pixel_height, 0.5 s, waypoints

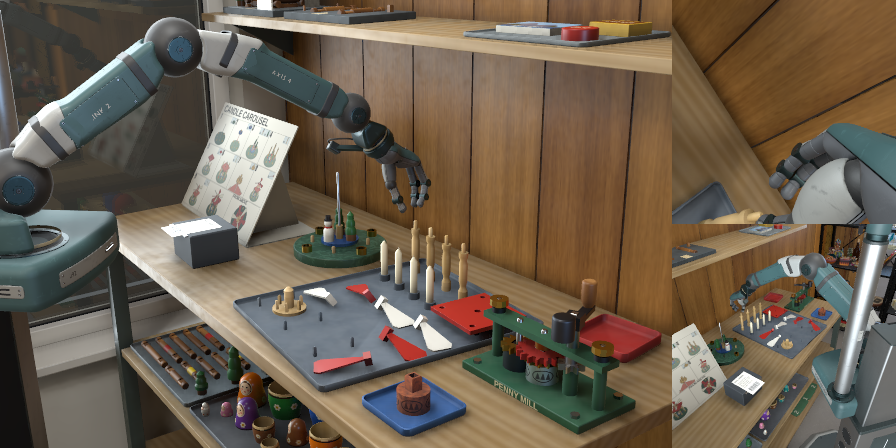R 134 485 1603, 19 97 -14, 76 -6 64, 25, tips 15 27 124, 24 67 125, 6 67 125. Base. Camera 637, -1 31 95, 100 3 0

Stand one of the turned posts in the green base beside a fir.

R414209140497498498501t500500500i500500500m500500500 B500500500
